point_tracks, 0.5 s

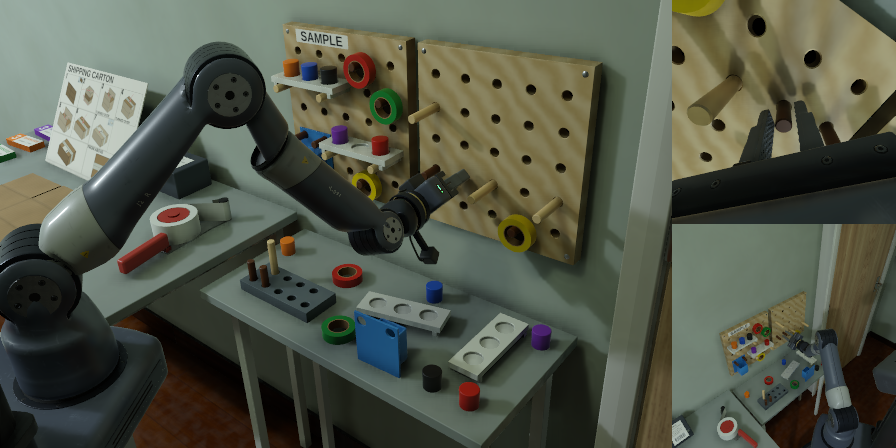R 213 -76 1203, 67 -40 62, -47 42 78, 26. Camera 793, -8 -87 -48
0: (414.4, 206.3, 1.129)
1: (462.7, 174.2, 1.185)
2: (447.2, 186.3, 1.221)

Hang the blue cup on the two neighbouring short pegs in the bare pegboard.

0: (395.2, 214.0, 1.106)
1: (449.4, 189.8, 1.164)
2: (433.2, 201.6, 1.199)
